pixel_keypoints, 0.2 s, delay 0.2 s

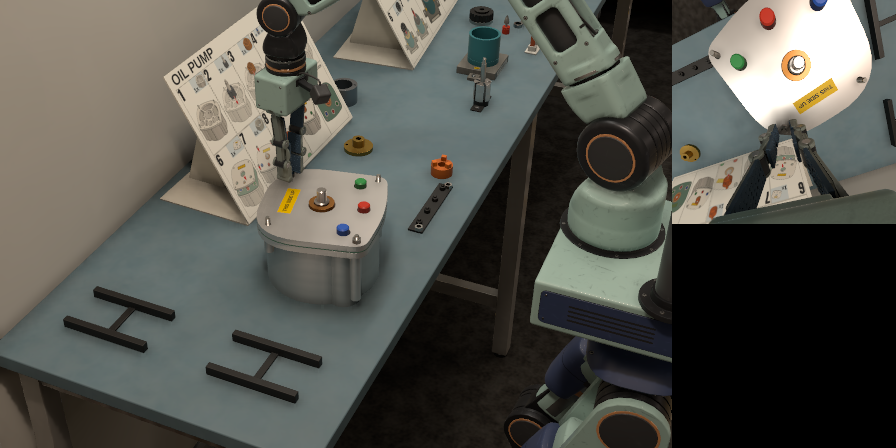R -77 -99 1747, 1 81 59, -53 50 -68, 21. Base. Camera 1101, -1 -81 -59

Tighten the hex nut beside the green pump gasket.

R451317500458405497449416503 B500500500
